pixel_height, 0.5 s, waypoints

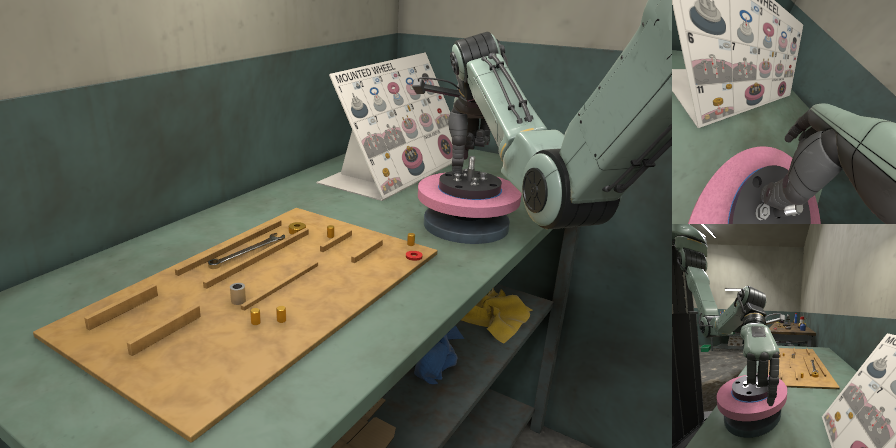R 258 374 1156, 1 100 4, 30 -4 95, 56, tips 22 6 149, 20 110 150, 8 53 90, -13 49 79. Base. Camera 493, 0 41 91, 100 0 0

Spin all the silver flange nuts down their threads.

R465156119500500500503t496497500m500500500r500500500 B500500500
